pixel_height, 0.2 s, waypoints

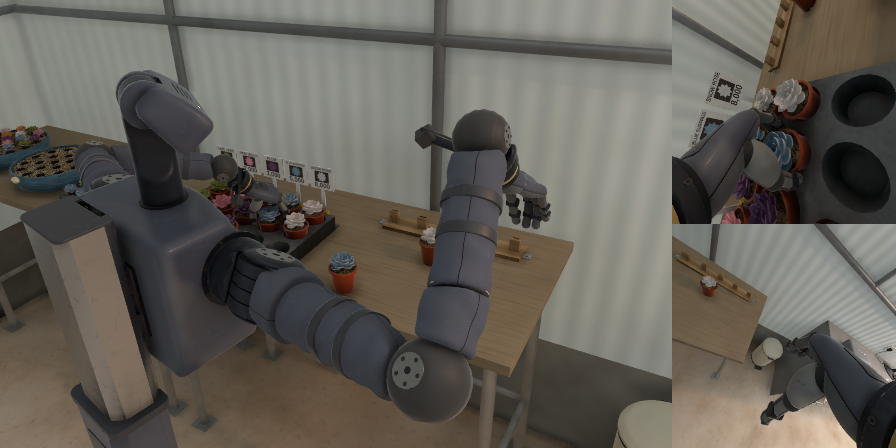R 231 486 808, 0 100 0, 69 0 72, 96, tips 15 -12 123, 21 106 124, 4 106 125, -13 107 122, -28 104 102. L -232 808 1479, -6 96 27, -97 0 -24, 67, tips 15 -5 124, 24 -86 126, 6 -87 126, -10 -43 56, -22 -42 51. Base. Camera 875, -3 49 87, 100 6 0

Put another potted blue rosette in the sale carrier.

R500232389t500500500 L269218068500500500514t500508500i500488500m500491500r500502504l500501504 B500500500
